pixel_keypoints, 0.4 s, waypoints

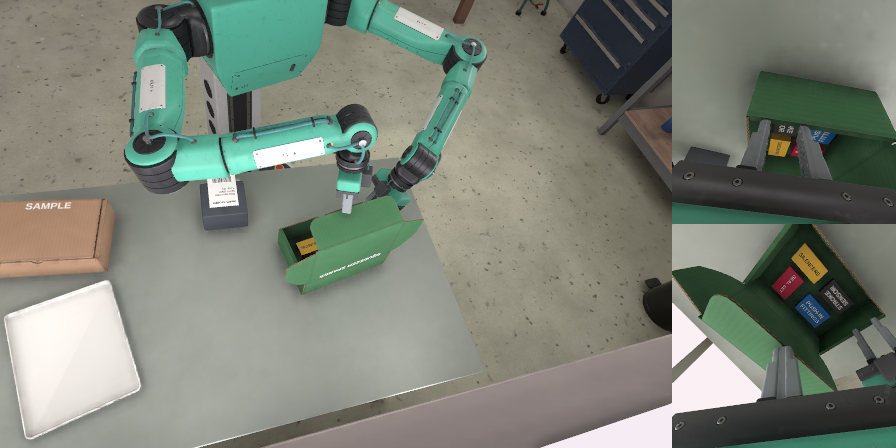R 25 -39 945, -6 69 72, 14 -71 69, 0. L 93 -36 1175, -57 59 58, 43 81 -40, 30. Base. Camera 1058, 17 -50 -85

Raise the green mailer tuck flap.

R510438559504499554505490553 L558441505536492505528471505 B500500500
